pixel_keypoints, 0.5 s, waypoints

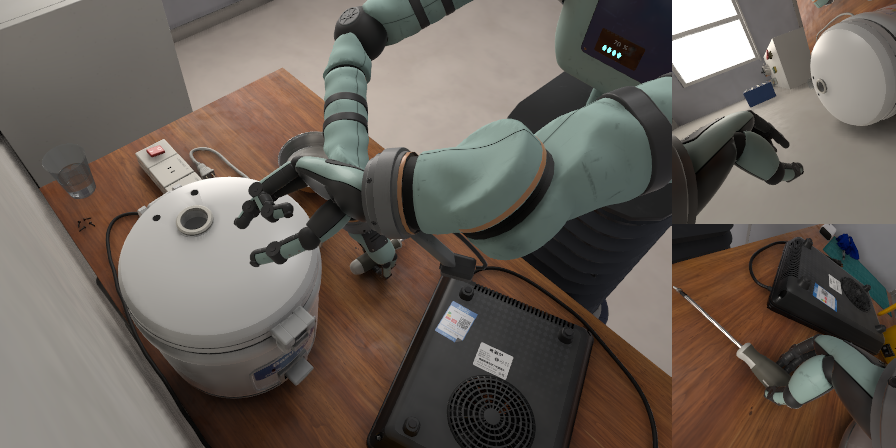R 65 60 895, -10 33 94, 59 78 -21, 23, tips 13 20 105, 20 56 106, 5 56 105. L -68 10 429, -81 56 16, 41 74 -54, 15, tips 13 -20 104, 13 -59 105, 5 -37 62. Camera 778, 1 -59 -80

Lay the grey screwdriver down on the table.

R549520504528535504545567503t500499500i500502500m500502500 L535391500424538503412496497t500500500i500500500m500500500
